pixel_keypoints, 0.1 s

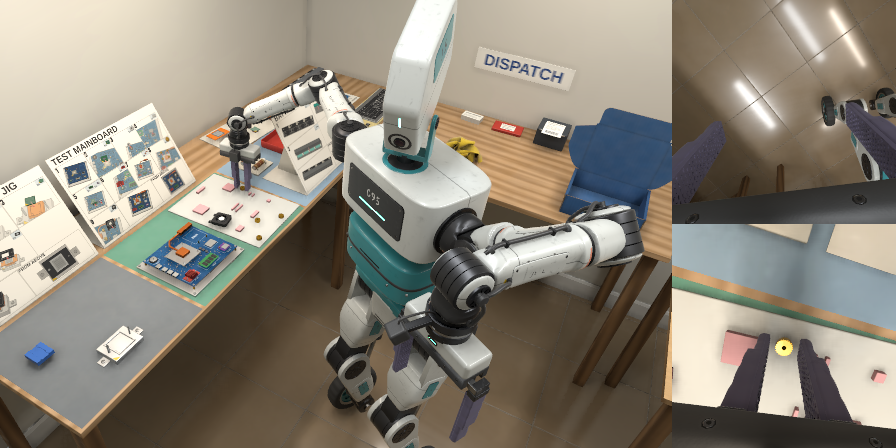R -325 -134 1883, -5 77 64, 93 27 -24, 30. L 142 265 835, -5 77 64, -54 -56 63, 128. Base. Camera 1146, 5 -77 -64

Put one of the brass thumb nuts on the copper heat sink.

R404397500404439498409442502 B500500500
